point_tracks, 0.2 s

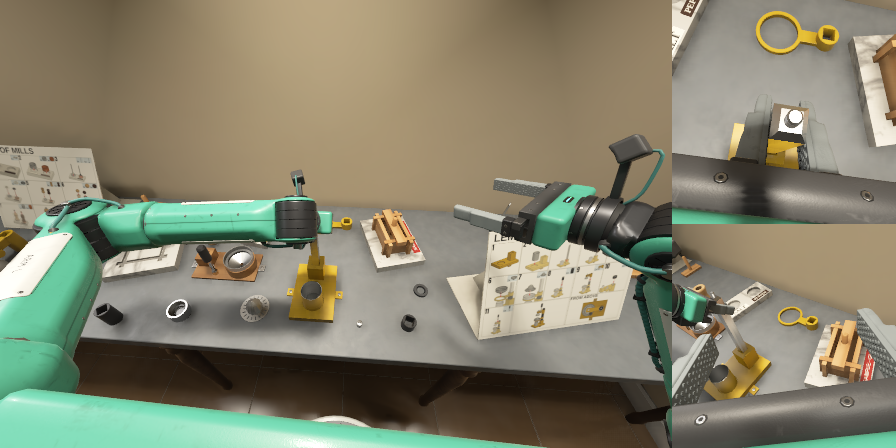R 245 -43 420, -57 -30 76, 80 -43 43, 110. L -59 -2 653, 5 2 100, 100 5 -5, 20. Base. Camera 702, 0 -70 -72
0: (576.2, 217.8, 0.329)
1: (459.5, 213.0, 0.392)
2: (502.3, 183.0, 0.448)
10: (304.3, 220.8, 0.533)
11: (319.8, 222.6, 0.652)
12: (304.5, 221.9, 0.654)
base: (0.000, 0.000, 0.000)

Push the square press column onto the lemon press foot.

0: (576.4, 218.0, 0.328)
1: (459.6, 213.1, 0.392)
2: (502.5, 183.0, 0.448)
10: (304.6, 224.6, 0.542)
11: (316.1, 225.6, 0.661)
12: (308.5, 225.2, 0.662)
